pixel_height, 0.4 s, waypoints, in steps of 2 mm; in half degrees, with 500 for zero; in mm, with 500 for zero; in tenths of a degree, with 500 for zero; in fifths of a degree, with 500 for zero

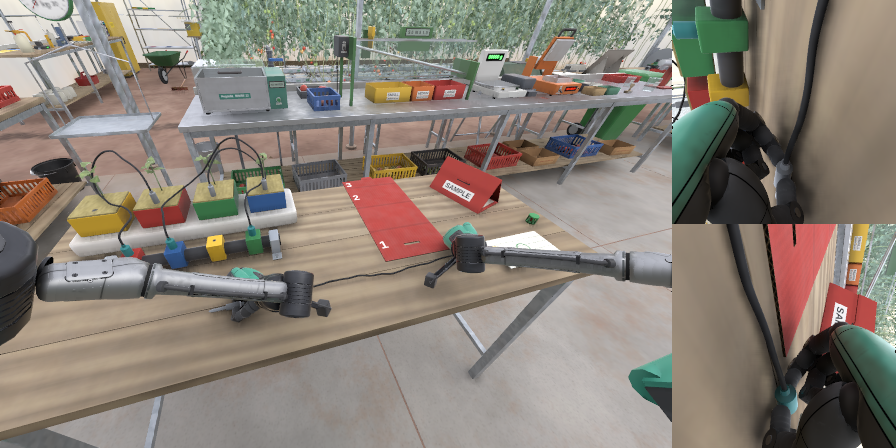R 369 489 479, 72 66 21, -27 0 96, 6, tips 17 30 107, 18 60 108, 6 43 74, -10 40 66, -22 39 60. L -213 489 305, -71 67 -21, 28 0 -96, 3, tips 17 -33 106, 18 -59 108, 6 -43 74, -10 -41 66, -22 -39 59. Base. Head -16 35. Camera 1351, 1 64 77, 100 -2 0

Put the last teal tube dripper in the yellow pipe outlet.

R470247441500500500494t501507497i502493496m500500495r500500495l501500496 L228301441500500500497t502490494i502511494m500500496r500500496l501499497 B500500500
